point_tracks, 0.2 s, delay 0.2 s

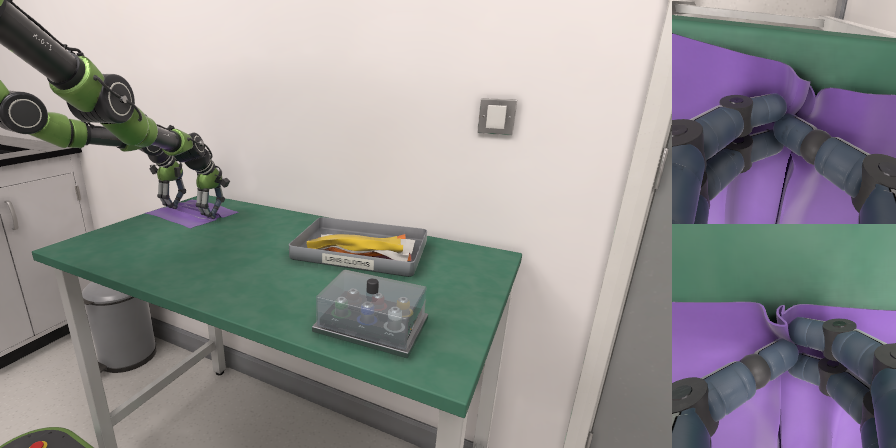R -396 -34 1398, 0 94 34, -49 30 -82, 0, tips 0 -1 140, 12 11 144, -12 8 144. L -556 -68 1491, -1 94 33, 48 -29 83, 0, tips 0 3 141, 12 -7 145, -12 -6 144. Base. Camera 469, 0 -94 -35
0: (208.3, 176.1, 1.357)
1: (214.2, 211.6, 1.407)
2: (209.7, 213.4, 1.390)
3: (0.000, -0.001, 0.140)
4: (0.012, 0.011, 0.144)
5: (-0.012, 0.008, 0.144)
10: (169.1, 168.9, 1.451)
11: (175.6, 202.6, 1.500)
12: (171.0, 204.0, 1.483)
13: (0.000, 0.003, 0.141)
14: (0.012, -0.007, 0.145)
15: (-0.012, -0.006, 0.144)
base: (0.000, 0.000, 0.000)

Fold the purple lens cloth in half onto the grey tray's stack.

0: (208.6, 175.9, 1.358)
1: (214.5, 211.4, 1.407)
2: (210.1, 213.1, 1.391)
3: (0.000, 0.012, 0.133)
4: (0.012, -0.001, 0.139)
5: (-0.012, -0.008, 0.137)
10: (169.2, 168.7, 1.452)
11: (175.6, 202.3, 1.500)
12: (171.0, 203.8, 1.483)
13: (0.000, -0.011, 0.134)
14: (0.012, 0.008, 0.138)
15: (-0.012, 0.006, 0.138)
